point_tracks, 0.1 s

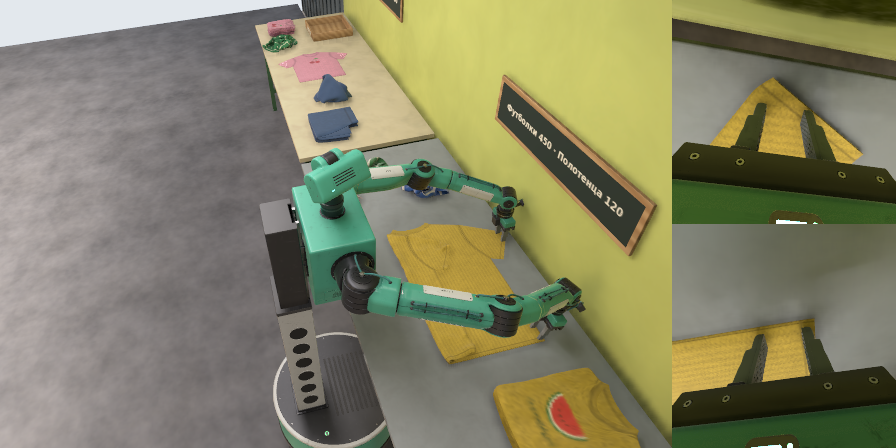R 715 379 1713, -20 76 62, 23 65 -72, 40. L 707 46 2071, 10 73 68, 23 65 -73, 40. Base. Camera 2297, -6 -73 -68
0: (552.5, 307.8, 1.638)
1: (531.9, 323.0, 1.734)
2: (540.9, 336.7, 1.691)
10: (503.5, 213.1, 1.990)
11: (503.0, 238.5, 2.050)
12: (496.4, 229.2, 2.093)
base: (0.000, 0.000, 0.000)

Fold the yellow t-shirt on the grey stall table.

0: (552.2, 308.6, 1.640)
1: (531.7, 323.7, 1.736)
2: (540.6, 337.4, 1.693)
10: (503.4, 213.8, 1.993)
11: (502.9, 239.1, 2.052)
12: (496.3, 229.9, 2.096)
